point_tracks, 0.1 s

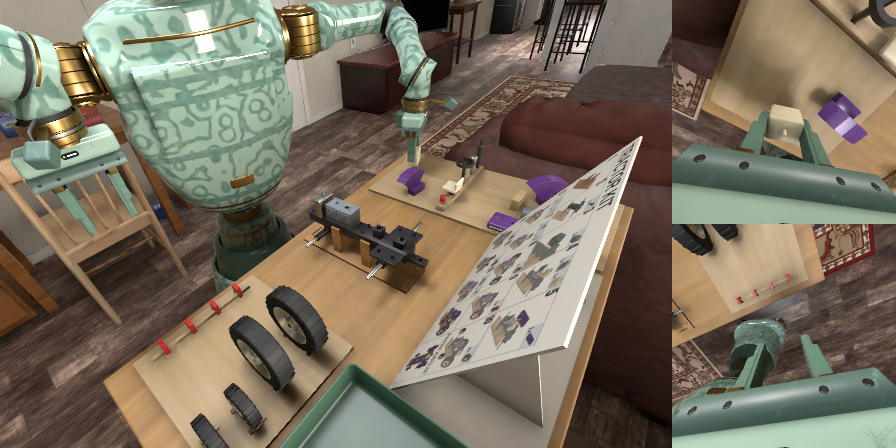R -339 -13 501, 10 78 61, -77 45 -45, 47. L 212 -194 916, 10 79 61, -36 60 -72, 41. Base. Camera 498, -9 -78 -61
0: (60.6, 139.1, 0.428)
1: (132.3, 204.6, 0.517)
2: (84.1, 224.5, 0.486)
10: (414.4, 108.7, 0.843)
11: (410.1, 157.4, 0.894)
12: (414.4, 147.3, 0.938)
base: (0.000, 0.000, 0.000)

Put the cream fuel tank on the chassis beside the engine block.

0: (60.5, 139.3, 0.428)
1: (132.2, 204.8, 0.517)
2: (84.0, 224.6, 0.486)
10: (412.3, 98.3, 0.799)
11: (409.2, 146.7, 0.865)
12: (411.1, 143.1, 0.880)
